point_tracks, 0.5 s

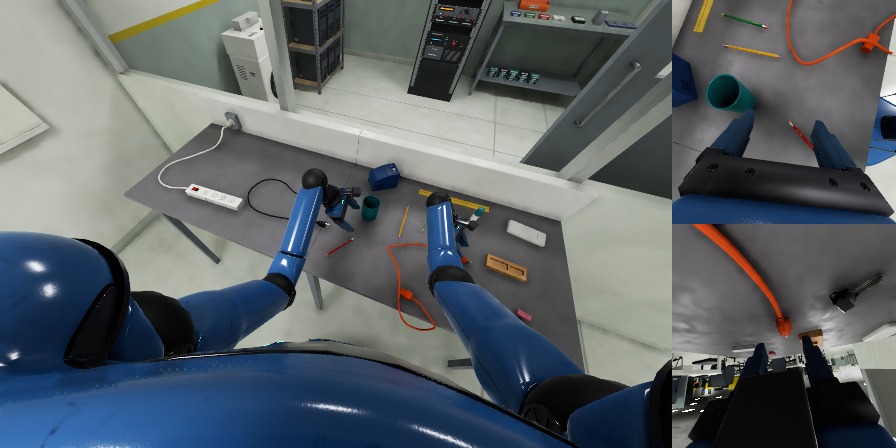R 468 95 837, 55 75 36, 61 -66 44, 51. L 59 -23 804, 54 44 72, -27 90 -35, 80. Base. Camera 810, 0 -55 -83
0: (448.5, 224.3, 0.793)
1: (456.7, 255.2, 0.821)
2: (463.6, 241.8, 0.852)
10: (333.2, 199.2, 0.718)
11: (347.9, 229.2, 0.787)
12: (354.7, 204.5, 0.822)
base: (0.000, 0.000, 0.000)

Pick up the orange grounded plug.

0: (448.9, 232.7, 0.819)
1: (456.9, 262.2, 0.849)
2: (463.4, 248.9, 0.880)
10: (333.2, 199.2, 0.718)
11: (347.9, 229.2, 0.787)
12: (354.8, 204.5, 0.822)
